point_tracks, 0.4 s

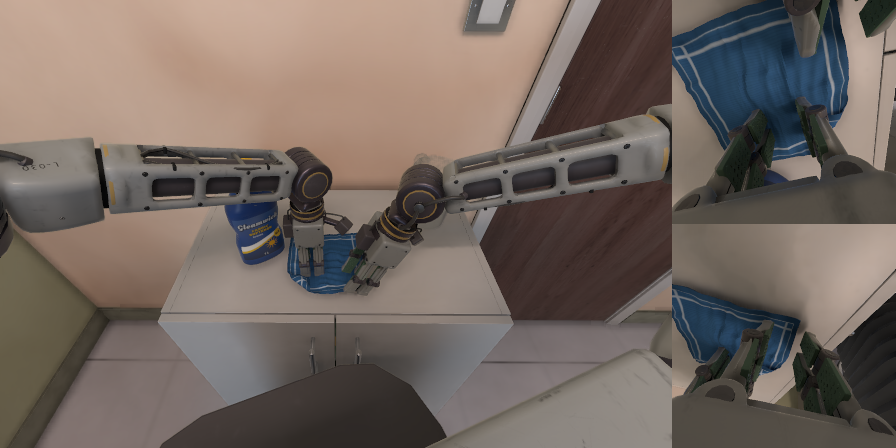R 43 108 610, -39 68 62, 7 69 -72, 38. L -53 82 664, 0 72 70, 8 69 -72, 38. Camera 541, 0 -72 -70
0: (385.2, 237.9, 0.535)
1: (354.5, 264.7, 0.631)
2: (357.9, 287.8, 0.589)
10: (307.6, 221.0, 0.581)
11: (311.4, 270.4, 0.643)
12: (310.9, 249.9, 0.685)

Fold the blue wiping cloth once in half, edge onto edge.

0: (382.9, 244.5, 0.547)
1: (353.0, 269.8, 0.642)
2: (356.2, 292.8, 0.600)
10: (295.7, 228.9, 0.563)
11: (300.7, 279.0, 0.625)
12: (300.9, 257.3, 0.667)
